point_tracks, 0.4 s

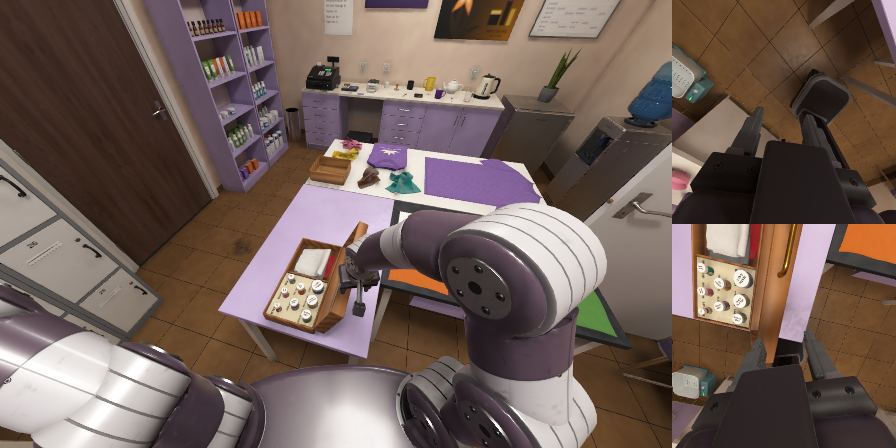R 51 179 636, -3 53 85, 99 -7 8, 56. L -466 397 552, 1 71 70, 93 -26 26, 56. Base. Camera 1669, 0 -71 -71
0: (358.2, 271.2, 0.534)
1: (339.8, 287.4, 0.632)
2: (366.3, 284.8, 0.639)
10: (111.3, 372.4, 0.467)
11: (163.2, 377.3, 0.561)
12: (127.7, 391.2, 0.542)
base: (0.000, 0.000, 0.000)

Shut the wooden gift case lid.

0: (390.8, 277.8, 0.525)
1: (368.0, 297.7, 0.616)
2: (394.5, 293.7, 0.624)
10: (111.4, 372.3, 0.467)
11: (163.3, 377.3, 0.561)
12: (127.8, 391.2, 0.542)
